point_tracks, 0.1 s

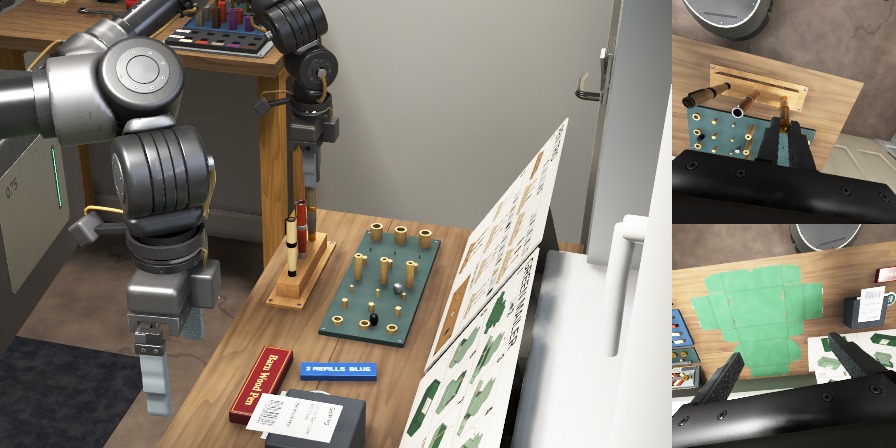R -154 135 1043, 0 87 50, 14 -49 86, 110. L -41 -80 1859, 0 87 50, 26 -48 84, 13. Base. Camera 1022, 1 -87 -50
0: (166.6, 256.5, 0.984)
1: (156.6, 405.2, 0.987)
2: (193.1, 323.8, 1.099)
10: (310.2, 112.3, 1.799)
11: (313.5, 172.1, 1.872)
12: (308.3, 180.6, 1.845)
base: (0.000, 0.000, 0.000)

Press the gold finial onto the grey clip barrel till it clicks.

0: (167.0, 256.6, 0.984)
1: (157.0, 405.2, 0.988)
2: (193.4, 323.8, 1.099)
10: (310.4, 112.9, 1.799)
11: (312.6, 174.3, 1.868)
12: (309.4, 179.5, 1.851)
